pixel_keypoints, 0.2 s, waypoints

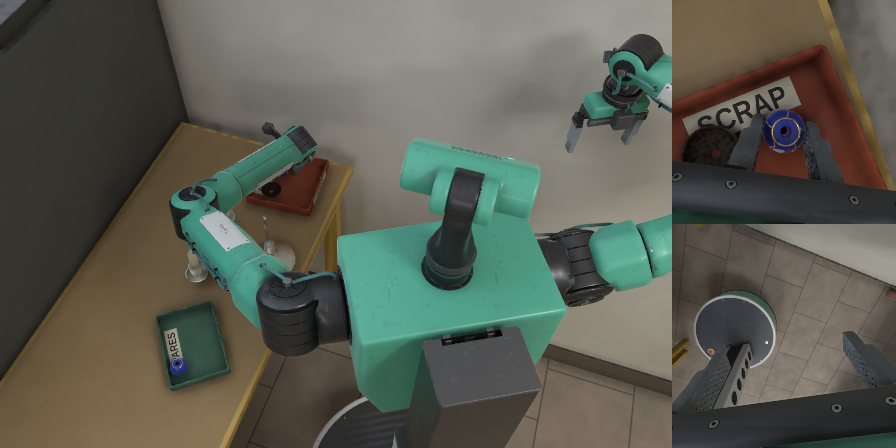R 532 -167 1326, 1 59 81, 98 -15 10, 110. L -153 -152 1829, -30 24 93, 75 -55 38, 38. Base. Camera 2207, -1 -59 -81

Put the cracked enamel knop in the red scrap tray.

R779310500729382500790370500 L455397500455408501435428499 B500500500
